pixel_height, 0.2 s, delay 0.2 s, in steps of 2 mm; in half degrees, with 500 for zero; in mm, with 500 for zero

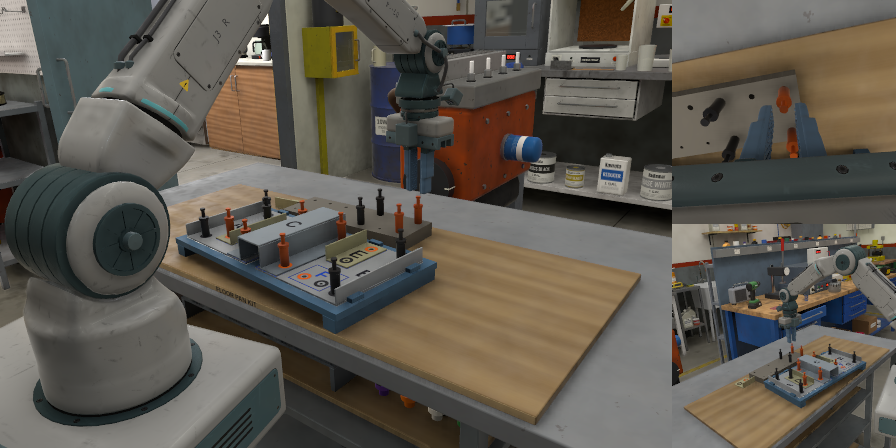R 132 285 950, -1 100 0, 69 0 -72, 20. Camera 1254, -2 35 94, 100 5 0

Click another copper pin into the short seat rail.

R417196473500500500501
